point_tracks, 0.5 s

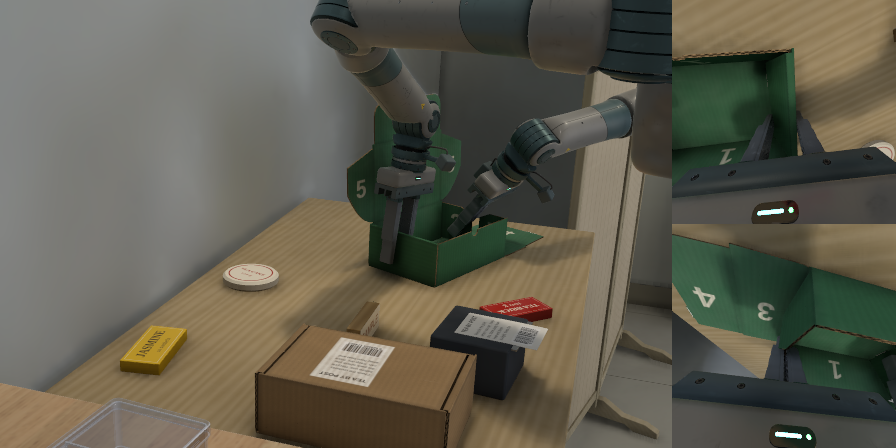R 249 11 1761, -49 64 60, -60 25 -76, 3. L 109 57 1591, -13 96 25, -61 12 -79, 38. Base. Camera 573, 3 -95 -31
0: (489.9, 189.7, 1.690)
1: (458.1, 226.8, 1.770)
2: (452.7, 229.5, 1.753)
10: (403.2, 191.2, 1.561)
11: (384.7, 255.8, 1.568)
12: (401.9, 251.3, 1.613)
base: (0.000, 0.000, 0.000)

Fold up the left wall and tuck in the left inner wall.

0: (488.4, 192.2, 1.691)
1: (460.8, 227.9, 1.781)
2: (449.8, 234.1, 1.747)
10: (394.0, 193.9, 1.552)
11: (386.2, 256.6, 1.584)
12: (393.0, 254.1, 1.598)
base: (0.000, 0.000, 0.001)
